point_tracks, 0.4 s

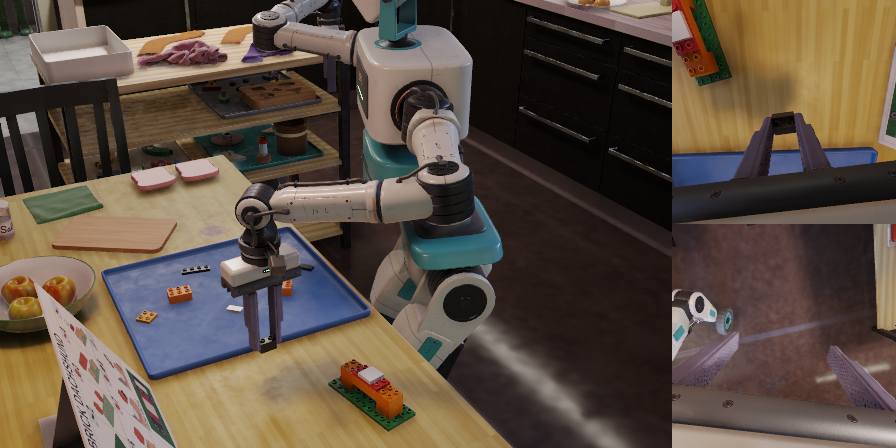R -18 -417 2335, 2 89 46, -9 -46 89, 128. L -125 201 1413, 1 89 46, -84 26 -48, 30. Base. Camera 1682, -2 -89 -46
0: (327.9, 38.5, 2.280)
1: (330.8, 87.3, 2.269)
2: (326.8, 72.1, 2.400)
10: (260.8, 279.2, 1.357)
11: (251.5, 342.2, 1.401)
12: (276.6, 332.9, 1.425)
base: (0.000, 0.000, 0.000)

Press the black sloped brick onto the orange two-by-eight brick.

0: (327.9, 38.5, 2.280)
1: (330.8, 87.4, 2.270)
2: (326.8, 72.1, 2.401)
10: (311.1, 285.1, 1.316)
11: (308.0, 347.1, 1.366)
12: (317.8, 342.9, 1.376)
